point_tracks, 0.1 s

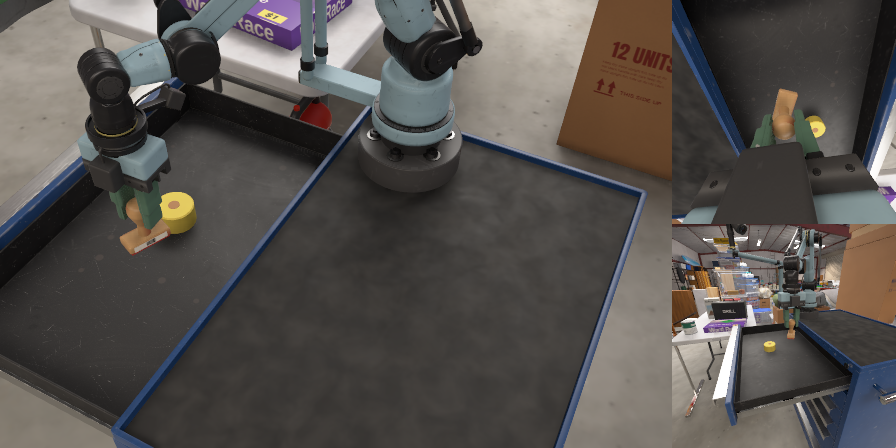R -257 -17 977, -1 68 73, -90 -32 29, 30. Camera 894, 1 -68 -73
0: (120.0, 140.2, 0.889)
1: (154.3, 216.2, 0.970)
2: (123.0, 204.1, 0.984)

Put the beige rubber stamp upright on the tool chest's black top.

0: (152.9, 141.9, 0.860)
1: (175.7, 216.4, 0.945)
2: (162.6, 211.4, 0.951)
